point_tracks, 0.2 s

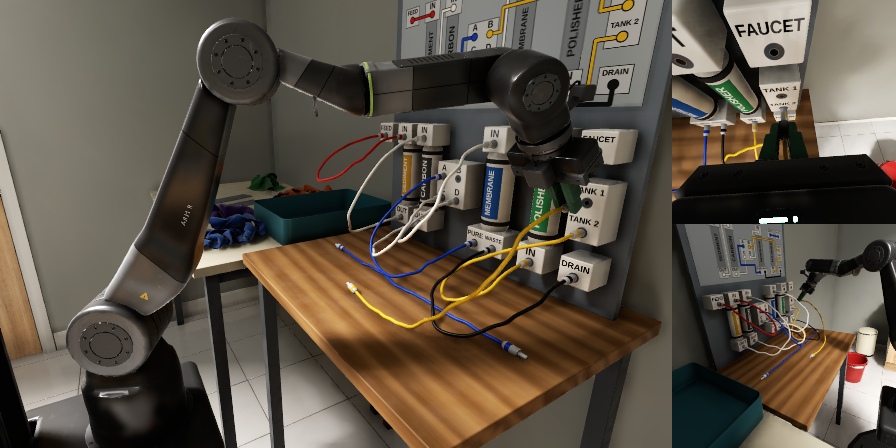R 369 -34 604, 55 65 52, 50 24 -83, 12. Base. Camera 1171, -1 -96 -29
0: (546.7, 145.1, 0.542)
1: (556.4, 199.9, 0.618)
2: (576.9, 203.9, 0.591)
base: (0.000, 0.000, 0.000)

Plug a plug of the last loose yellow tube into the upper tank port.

0: (553.5, 144.7, 0.550)
1: (566.1, 199.4, 0.622)
2: (579.0, 201.8, 0.605)
